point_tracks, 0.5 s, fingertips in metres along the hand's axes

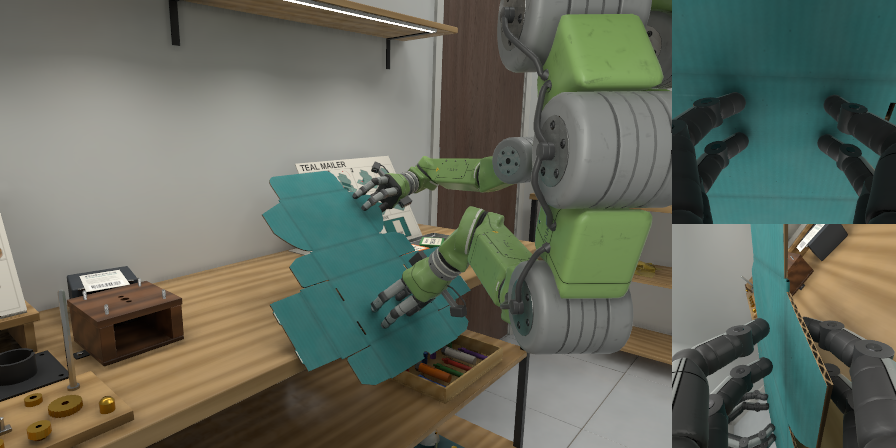R 56 -44 1153, -76 36 -54, -29 56 78, 19, tips 18 -18 146, 18 17 147, -18 19 146, -18 -18 147. L 115 168 963, -49 61 63, -70 17 -70, 60, tips 18 38 147, 18 -38 147, -18 -38 147, -18 38 146. Base. Camera 377, -1 -98 -20
0: (393.5, 188.2, 1.218)
1: (361.2, 199.6, 1.138)
2: (355.8, 209.3, 1.168)
3 thumb: (0.018, -0.018, 0.146)
4 index: (0.018, 0.017, 0.147)
5 middle: (-0.018, 0.019, 0.146)
6 ring: (-0.018, -0.018, 0.147)
10: (430.1, 275.3, 0.887)
11: (380.4, 314.0, 0.935)
12: (405.3, 302.3, 0.991)
13 thumb: (0.018, 0.038, 0.147)
14 index: (0.018, -0.038, 0.147)
15 middle: (-0.018, -0.038, 0.147)
16 ring: (-0.018, 0.038, 0.146)
base: (0.000, 0.000, 0.000)

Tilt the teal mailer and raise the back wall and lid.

0: (391.5, 188.9, 1.214)
1: (357.8, 202.3, 1.140)
2: (354.7, 207.8, 1.158)
3 thumb: (0.018, -0.011, 0.146)
4 index: (0.018, 0.007, 0.147)
5 middle: (-0.018, 0.009, 0.147)
6 ring: (-0.018, -0.008, 0.147)
10: (428.6, 278.0, 0.891)
11: (378.4, 316.8, 0.936)
12: (404.4, 304.7, 0.995)
14 index: (0.018, -0.042, 0.148)
16 ring: (-0.018, 0.036, 0.147)
